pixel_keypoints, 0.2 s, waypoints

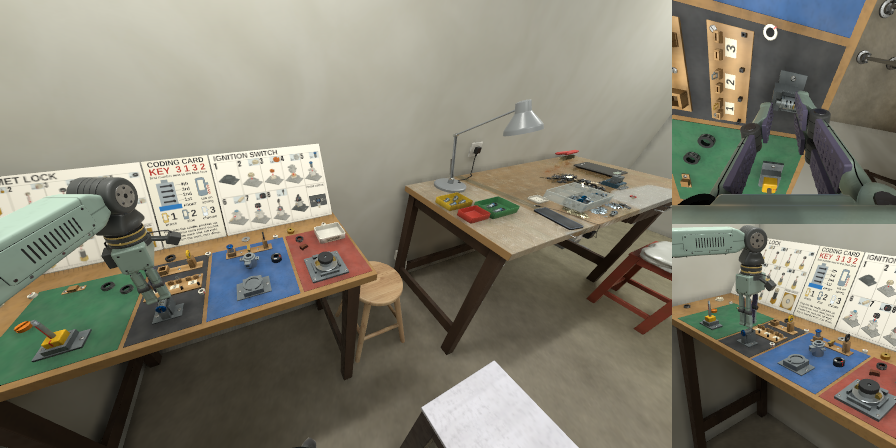R -430 158 539, -3 85 52, 56 45 -70, 24. Base. Camera 514, 0 -83 -56

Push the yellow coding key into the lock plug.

R309527528323585499329595521 B501500500
